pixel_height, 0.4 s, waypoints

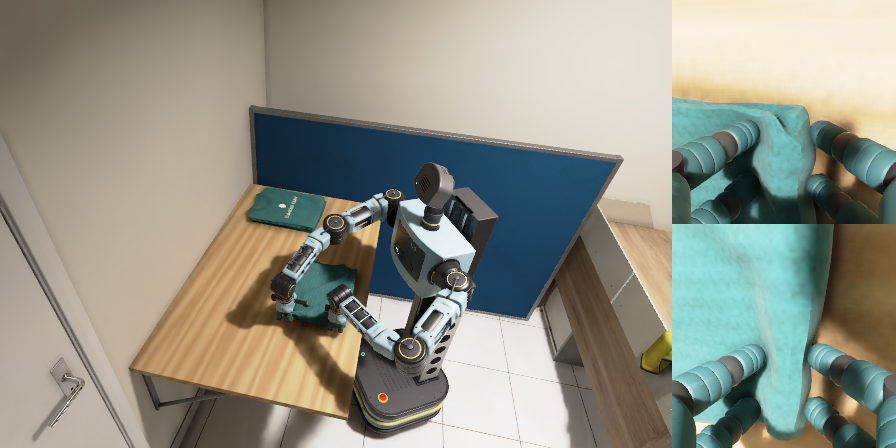R -84 1238 999, 6 96 29, -18 29 -94, 23, tips 18 -18 132, 19 21 131, -19 20 131, -19 -23 131. L 105 1238 964, 5 96 29, -18 29 -94, 27, tips 19 22 131, 19 -22 131, -19 -23 131, -19 22 131. Base. Camera 1259, 5 62 78, 100 -8 0

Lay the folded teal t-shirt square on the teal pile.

R288309021508500499484t500510499i500493500m500492500r500508500 L337319020508500498477t500494500i500507500m500506500r500495500 B500500500
